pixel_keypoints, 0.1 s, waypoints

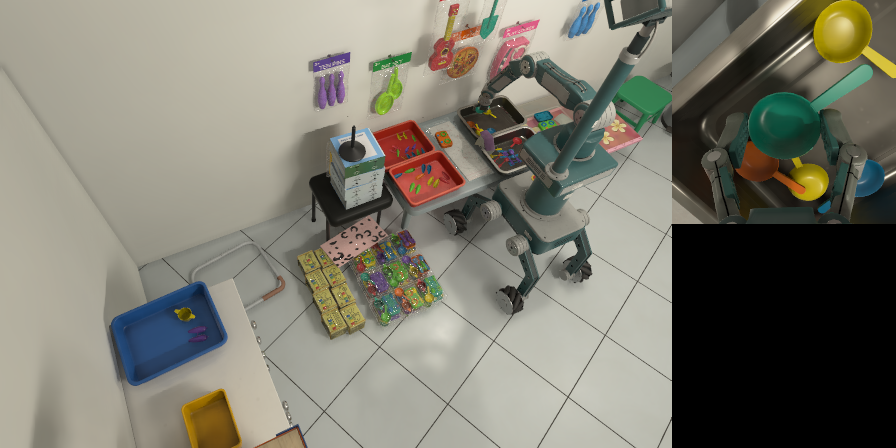R 768 -608 2602, 4 26 96, 98 17 -8, 47. Base. Camera 2307, 2 -54 -84

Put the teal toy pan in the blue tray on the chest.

R649305480638321481648324481 B500500500
